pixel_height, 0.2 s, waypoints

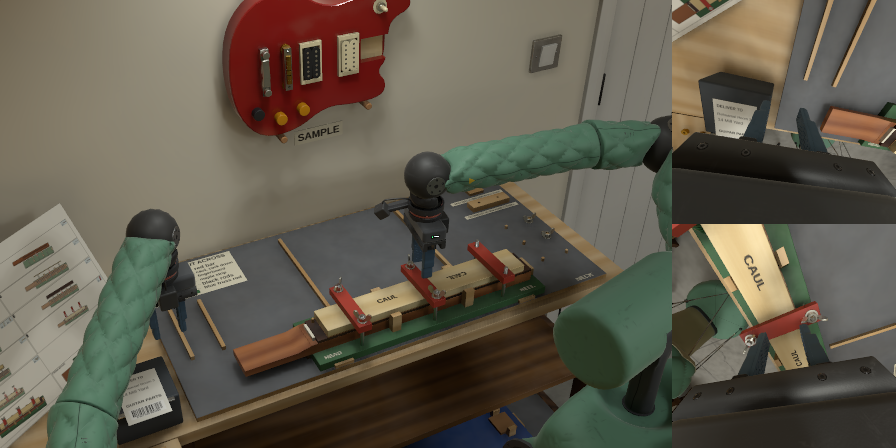R 162 1019 1318, 0 100 0, -27 0 96, 44. L -315 1016 1132, 0 100 0, 90 0 43, 38. Base. Camera 1150, -1 57 82, 100 1 0

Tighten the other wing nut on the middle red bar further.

R416257130500445500500 L168327133500499500500 B500500500
